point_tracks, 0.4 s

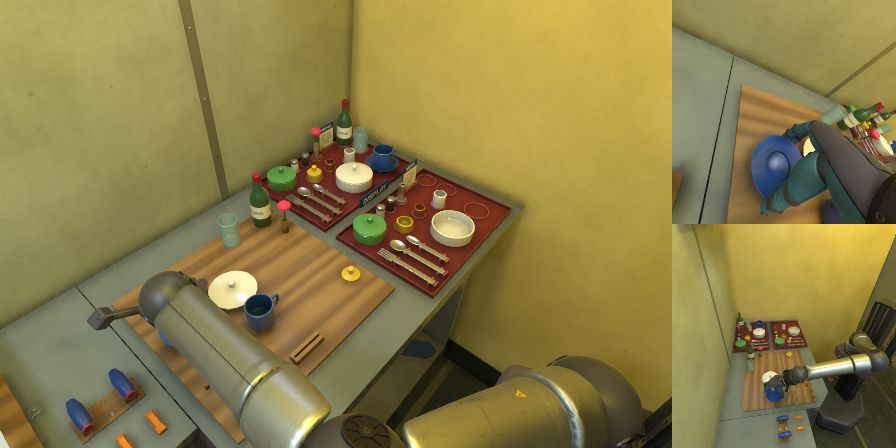R -281 187 797, -1 74 67, -32 -64 70, 89, tips 15 -6 125, 24 99 126, 6 98 126, -10 42 56, -21 41 51. Base. Camera 707, 1 -74 -67
0: (168.7, 281.0, 0.717)
1: (187.1, 347.3, 0.759)
2: (182.8, 300.4, 0.835)
3: (0.015, -0.006, 0.125)
4: (0.024, 0.099, 0.126)
5: (0.006, 0.098, 0.126)
6: (-0.010, 0.042, 0.056)
7: (-0.021, 0.041, 0.051)
base: (0.000, 0.000, 0.000)

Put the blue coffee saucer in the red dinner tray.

0: (198.6, 245.7, 0.704)
1: (215.1, 311.8, 0.752)
2: (209.0, 273.2, 0.818)
3: (0.015, 0.008, 0.127)
4: (0.023, 0.090, 0.127)
5: (0.006, 0.092, 0.126)
6: (-0.010, 0.044, 0.055)
